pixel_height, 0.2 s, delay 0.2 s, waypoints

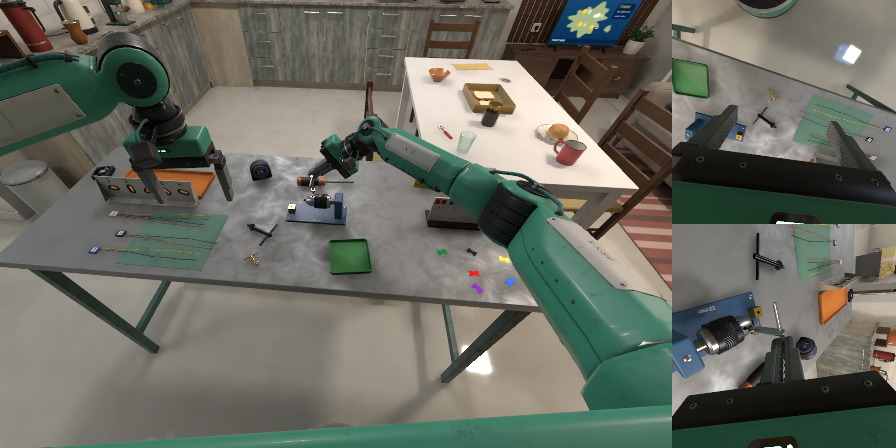R -63 502 650, -78 63 6, -62 -78 5, 3. L -254 342 382, 0 100 0, -100 0 -6, 110. Camera 658, 0 74 67, 100 0 0

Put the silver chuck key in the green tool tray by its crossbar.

R322184158497501471497 L194193317500500500500
